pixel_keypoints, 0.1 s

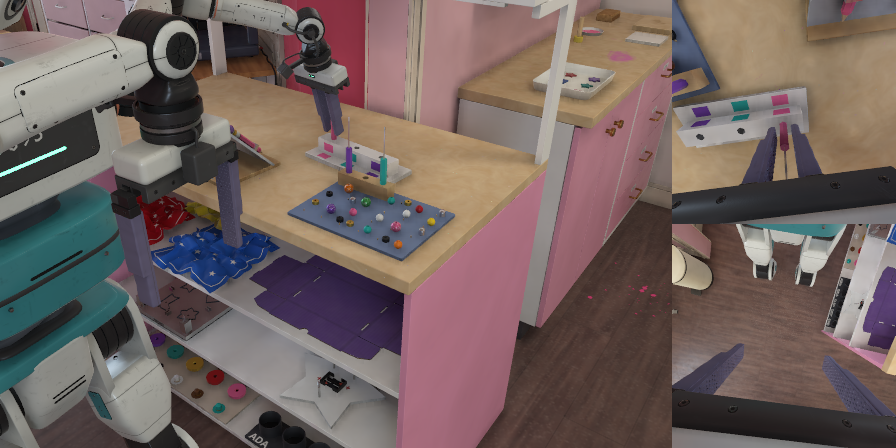R -169 47 749, 1 85 52, 55 -44 71, 128. L -7 -230 1498, 20 72 66, -72 -36 60, 24. Base. Camera 665, -1 -85 -52

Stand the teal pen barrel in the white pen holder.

R343422500 L484290496
